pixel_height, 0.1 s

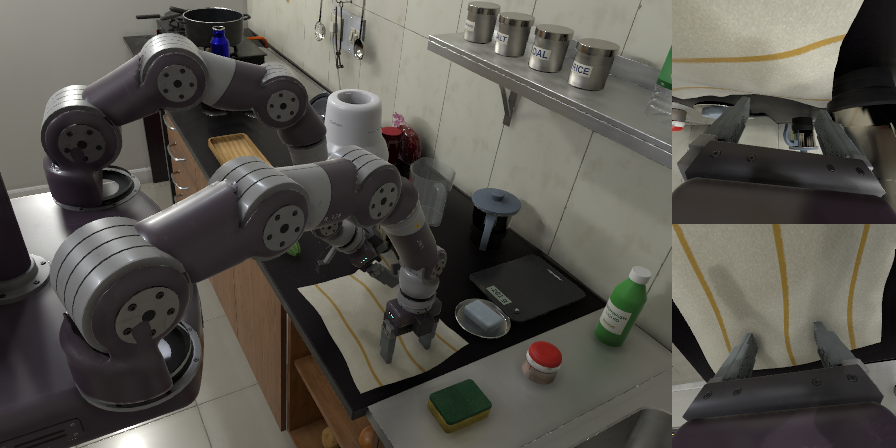R 183 776 709, 0 100 0, 89 0 45, 80. L 155 729 909, 66 70 27, -24 -14 96, 92. Base. Camera 789, 3 57 82, 100 -6 0

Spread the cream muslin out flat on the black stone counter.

R405348010500500500501 L391267045503496499500 B500500500
